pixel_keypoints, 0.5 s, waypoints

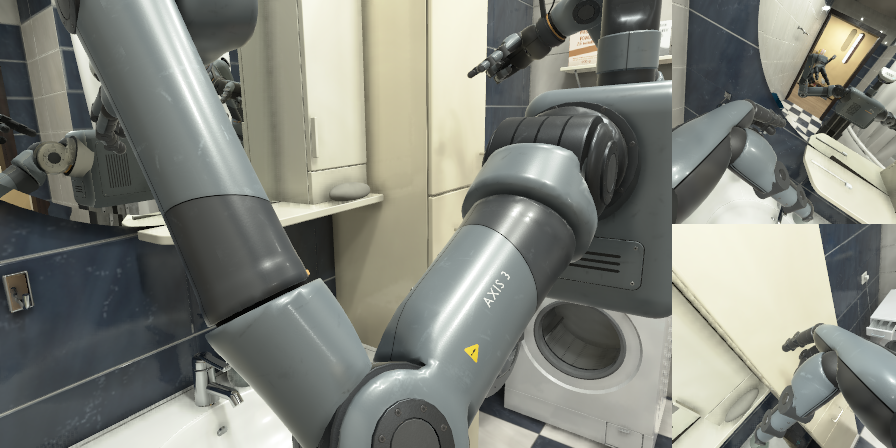R 305 -321 955, -81 54 22, 18 -13 97, 71, tips 17 -13 122, 29 105 124, 6 44 80, -13 40 70. L -201 -128 541, 4 29 96, 100 -6 -3, 96, tips 17 13 122, 29 -106 124, 6 -107 125, -18 -107 121. Camera 1395, -5 -98 -21

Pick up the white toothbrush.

R693249543648291542640298520t500513502i498483500m500500495r500500497 L284244500t500499500m500501500
